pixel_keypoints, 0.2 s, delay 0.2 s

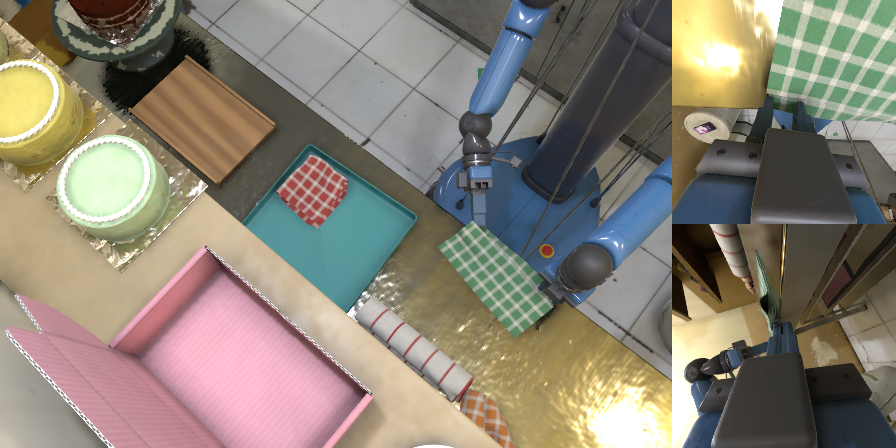R 330 -6 1314, 3 100 -2, 6 2 100, 2. L 470 147 1239, 5 33 94, -65 -71 28, 30. Base. Camera 2078, -5 -33 -94

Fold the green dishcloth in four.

R639417500642494503640495497 L731580504704587504721613504
